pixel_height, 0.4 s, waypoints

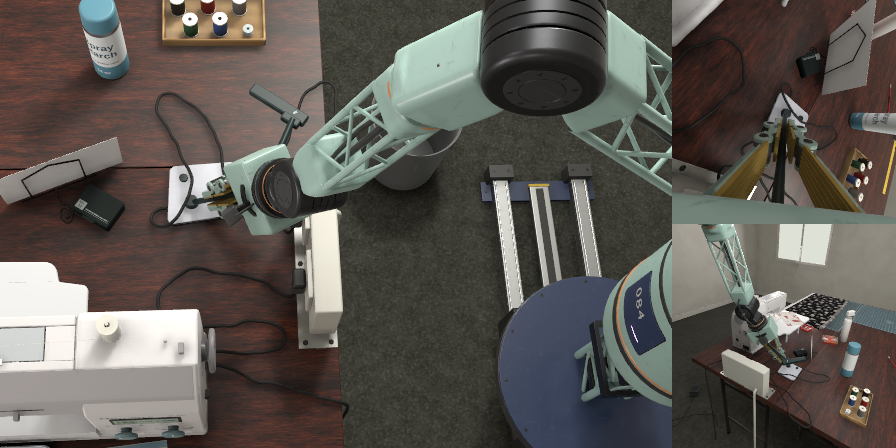R -70 1473 610, -42 86 28, -41 -46 79, 10. Camera 1566, 9 93 36, 100 -9 0

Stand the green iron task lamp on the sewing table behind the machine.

R207227095499493500490
